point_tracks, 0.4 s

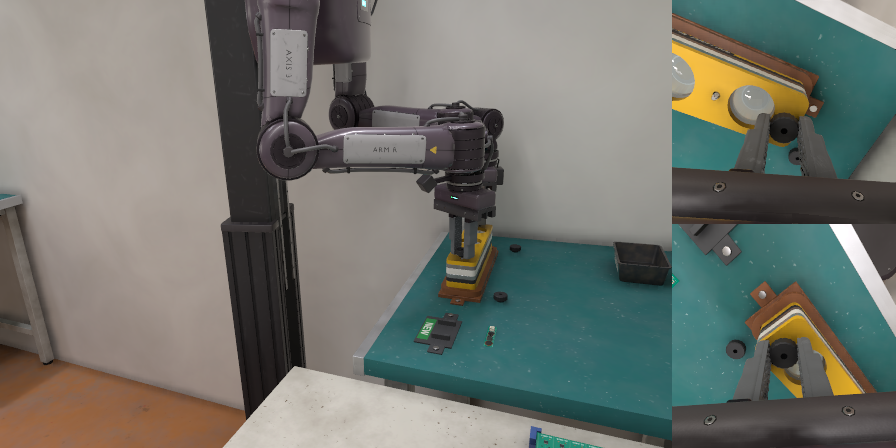R 241 49 955, 5 95 31, -54 -23 81, 22. L 324 -15 1133, 5 95 30, 11 -31 94, 23. Base. Camera 446, -5 -95 -31
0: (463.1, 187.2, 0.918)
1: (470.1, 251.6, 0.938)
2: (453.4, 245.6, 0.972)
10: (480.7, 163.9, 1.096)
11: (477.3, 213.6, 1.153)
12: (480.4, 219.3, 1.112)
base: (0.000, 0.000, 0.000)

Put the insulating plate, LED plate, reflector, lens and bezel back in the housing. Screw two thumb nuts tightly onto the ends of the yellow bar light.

0: (463.0, 188.8, 0.918)
1: (467.6, 252.8, 0.940)
2: (455.5, 247.5, 0.970)
10: (480.8, 165.4, 1.096)
11: (478.4, 215.4, 1.150)
12: (479.2, 220.1, 1.117)
